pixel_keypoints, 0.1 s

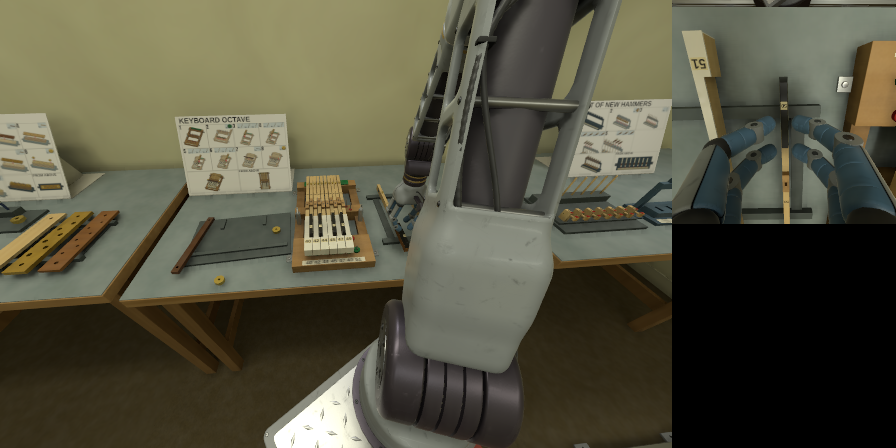R 209 -4 701, 0 74 67, -99 8 -8, 17, tips 18 -17 146, 18 17 146, -18 17 147, -18 -17 147. Base. Head -35 43. Camera 542, 0 -74 -68

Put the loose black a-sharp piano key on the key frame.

R573454512569500510560501511t500501500i500499499m500498500r500502500 B500500500
